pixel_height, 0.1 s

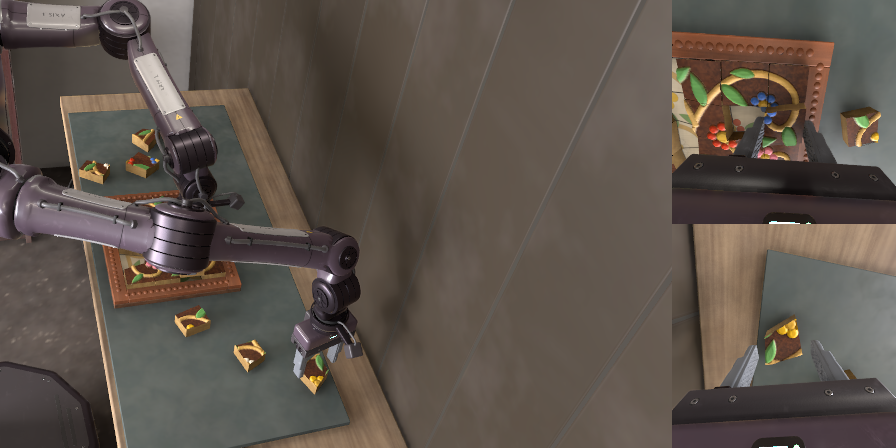R 177 1188 899, 0 100 0, -82 0 -57, 66. L -90 1173 1113, 0 100 0, 30 0 -95, 48. Base. Camera 1245, 12 67 73, 98 -18 0

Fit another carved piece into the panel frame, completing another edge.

R314365047 L188262061500500500490 B500500500
